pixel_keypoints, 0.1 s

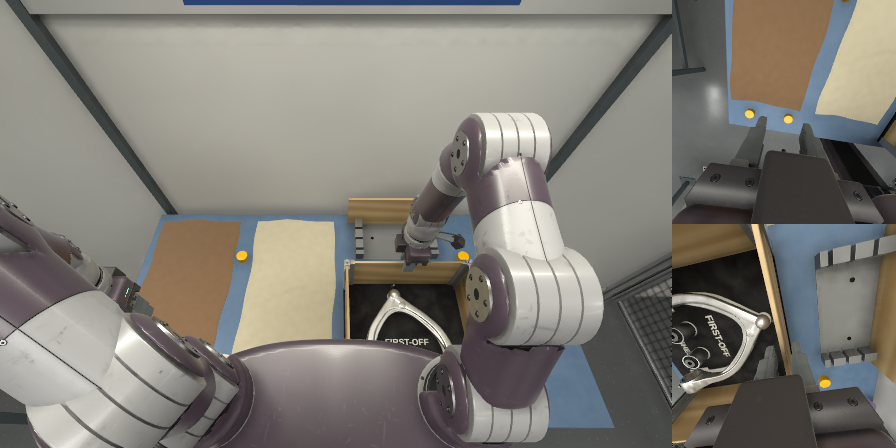R 186 99 823, -1 56 83, 0 -83 56, 22. L -404 176 627, 0 56 83, 100 0 0, 48. Base. Head 0 56. Camera 886, 0 -56 -83

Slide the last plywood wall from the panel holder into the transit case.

R582509478572558480570537481 L259596500 B500500500
